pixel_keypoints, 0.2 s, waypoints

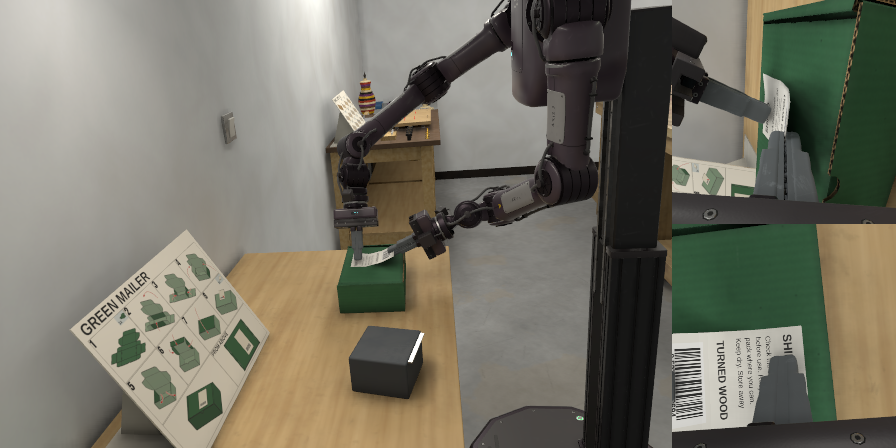R 56 80 1417, 4 99 -11, -99 6 16, 0. L 145 68 1402, -86 44 28, 50 83 24, 0. Base. Camera 639, -11 -94 -33

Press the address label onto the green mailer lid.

R520480501525549502517549502 L605502496566540497559524495 B500500500
